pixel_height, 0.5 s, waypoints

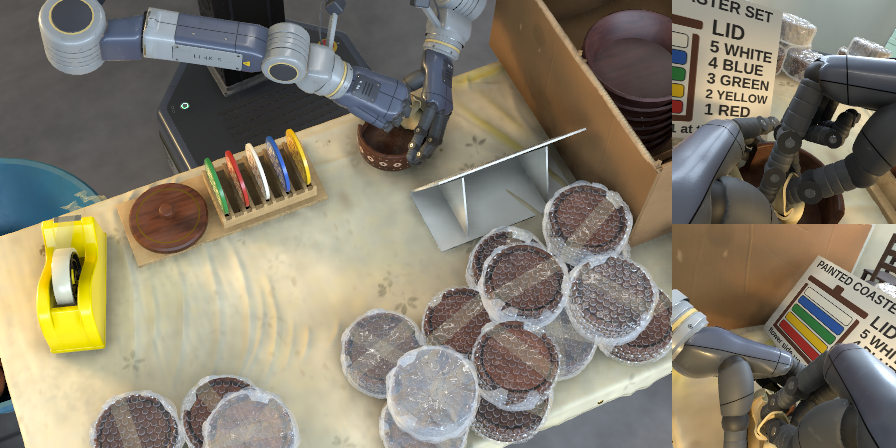R 77 1337 997, 32 90 29, 88 -17 -45, 0, tips 18 43 122, 27 51 126, 5 34 118, -10 43 55, -22 42 51. L 64 1368 986, -74 57 -35, -42 2 91, 96, tips 18 4 125, 31 -126 113, 4 -116 122, -13 -114 118, -28 -99 105. Camera 1408, -2 86 51, 100 2 0

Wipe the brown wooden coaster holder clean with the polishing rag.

R395121044500500500500t498507497i494488495m500504503r500500500l500500500 L389126035503501501499t497468501i500499499m500526504r500509503l500502501
